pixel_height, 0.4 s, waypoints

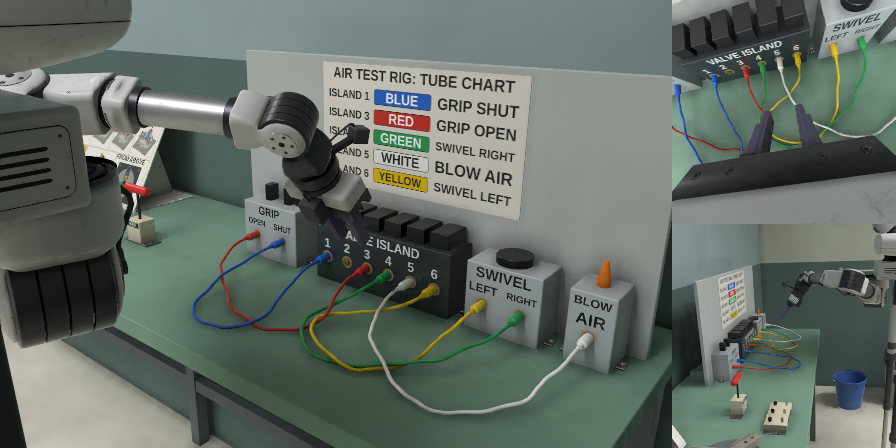R 21 334 924, 36 82 45, 77 1 -64, 32. Base. Camera 521, 0 33 95, 100 1 0

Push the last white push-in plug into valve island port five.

done
